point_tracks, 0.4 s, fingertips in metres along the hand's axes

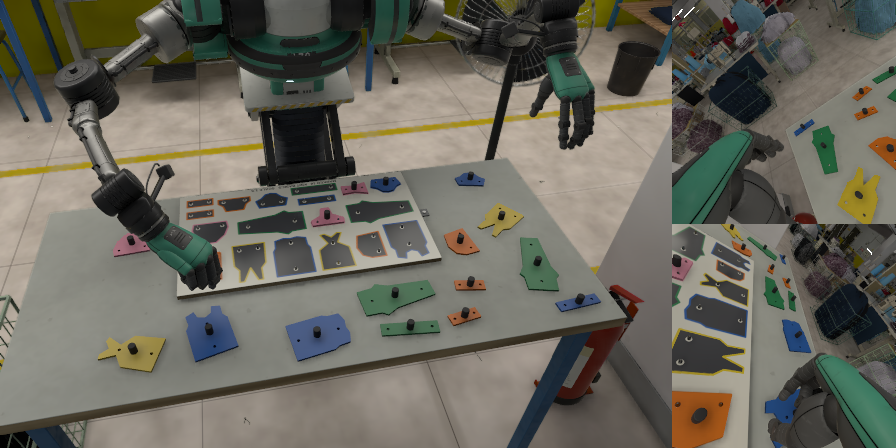R -247 104 961, 0 74 68, 95 20 -22, 12, tips 15 28 124, 15 66 126, 6 44 74, -10 40 66, -21 39 60. L 423 -192 1032, -1 74 68, -26 -66 71, 96, tips 15 12 123, 21 -106 124, 4 -106 125, -12 -107 122, -28 -104 102. Base. Camera 783, 0 -74 -68
0: (188.6, 232.5, 0.880)
1: (193.2, 277.6, 0.965)
2: (209.0, 281.6, 0.958)
3 thumb: (0.015, 0.028, 0.124)
4 index: (0.015, 0.066, 0.126)
5 middle: (0.006, 0.044, 0.074)
6 ring: (-0.010, 0.040, 0.066)
7 little: (-0.021, 0.039, 0.060)
10: (567.9, 69.2, 0.951)
11: (533.3, 111.1, 1.073)
12: (565.8, 141.8, 0.991)
13 thumb: (0.015, 0.012, 0.123)
14 index: (0.021, -0.106, 0.124)
15 middle: (0.004, -0.106, 0.125)
16 ring: (-0.012, -0.107, 0.122)
17 little: (-0.028, -0.104, 0.102)
base: (0.000, 0.000, 0.000)

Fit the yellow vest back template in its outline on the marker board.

0: (123.0, 270.7, 0.817)
1: (136.8, 312.9, 0.906)
2: (147.4, 323.2, 0.890)
4 index: (0.015, 0.065, 0.126)
10: (567.9, 69.4, 0.951)
11: (533.3, 111.2, 1.073)
12: (565.8, 142.0, 0.991)
